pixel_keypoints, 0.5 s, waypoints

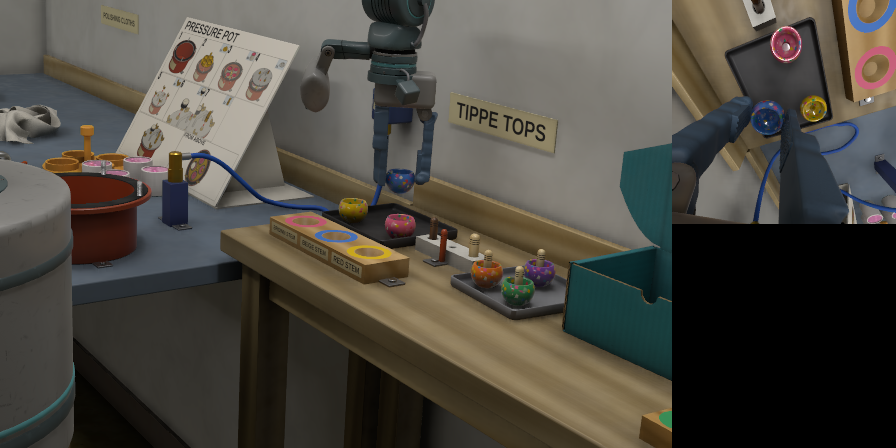R 71 -68 1579, -5 96 28, -100 -6 3, 40. Camera 442, 5 -96 -28

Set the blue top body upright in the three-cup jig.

R509305426524441428486439426
